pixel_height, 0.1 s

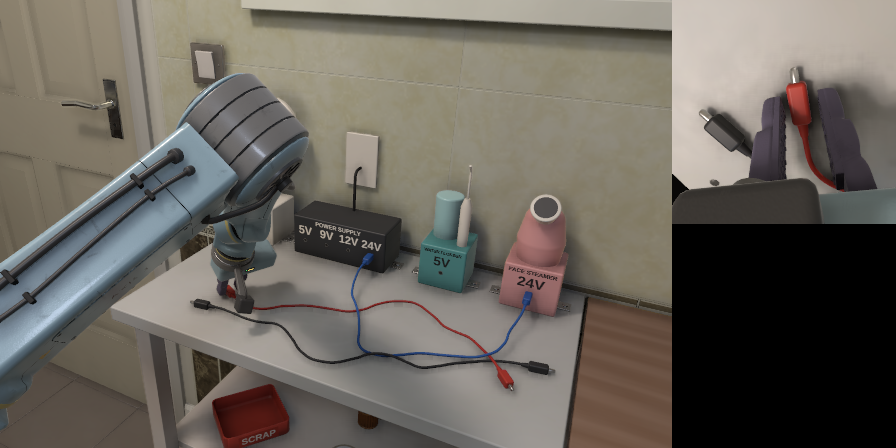R -186 502 820, -27 89 37, 81 0 58, 22. Base. Camera 522, 1 42 91, 100 -2 0

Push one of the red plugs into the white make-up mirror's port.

R224289014500500500500 B500500500
